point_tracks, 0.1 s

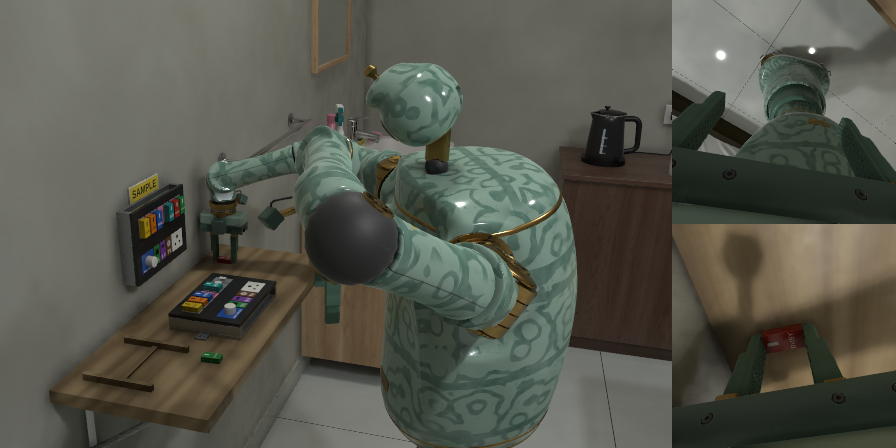R -285 84 1789, -2 94 35, 98 9 -19, 37. L -14 106 1029, -2 94 35, -15 -34 93, 110. Base. Camera 1567, 2 -94 -35
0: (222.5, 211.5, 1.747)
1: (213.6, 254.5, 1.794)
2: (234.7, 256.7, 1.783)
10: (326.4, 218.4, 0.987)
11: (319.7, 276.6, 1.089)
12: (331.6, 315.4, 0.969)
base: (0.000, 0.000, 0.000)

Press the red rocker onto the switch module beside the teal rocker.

0: (222.4, 205.4, 1.741)
1: (215.4, 248.9, 1.787)
2: (232.6, 250.7, 1.778)
10: (326.5, 218.4, 0.987)
11: (319.8, 276.6, 1.089)
12: (331.7, 315.4, 0.969)
